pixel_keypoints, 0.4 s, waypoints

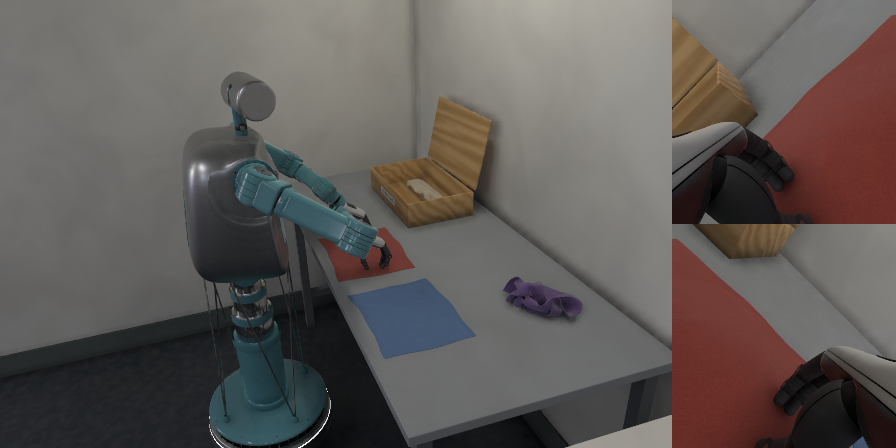R 128 136 1842, 8 89 44, 97 -17 18, 36, tips 15 21 124, 21 72 125, 4 72 125. L 78 41 2043, 8 89 44, -97 17 -18, 36, tips 15 -21 124, 21 -72 125, 4 -72 125. Base. Camera 963, -8 -89 -44

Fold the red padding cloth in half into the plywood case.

R535514501530563501543559500t500505500i500495500m500495500 L518472501514518501525515501t500495500i500504500m500504500 B500500500
